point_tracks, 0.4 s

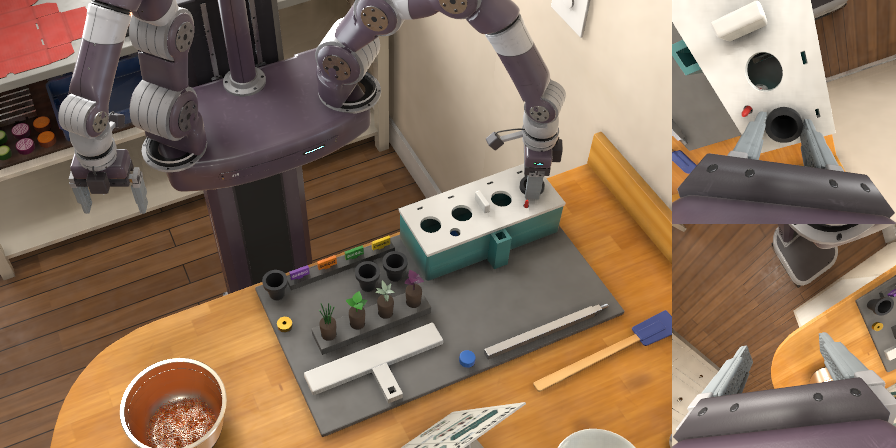R -408 -37 1686, 4 64 77, 100 0 -6, 94. L 399 -84 1858, 6 64 77, 12 -77 63, 49. Base. Camera 1519, -5 -63 -77
0: (98.0, 157.9, 1.593)
1: (83.5, 202.9, 1.689)
2: (144.3, 202.9, 1.682)
10: (537.9, 140.2, 1.765)
11: (531.2, 169.5, 1.879)
12: (531.7, 194.5, 1.836)
base: (0.000, 0.000, 0.000)

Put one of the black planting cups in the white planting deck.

0: (97.5, 157.8, 1.594)
1: (83.1, 202.9, 1.689)
2: (143.9, 202.8, 1.683)
10: (537.5, 140.9, 1.766)
11: (530.9, 167.9, 1.883)
12: (531.4, 196.8, 1.834)
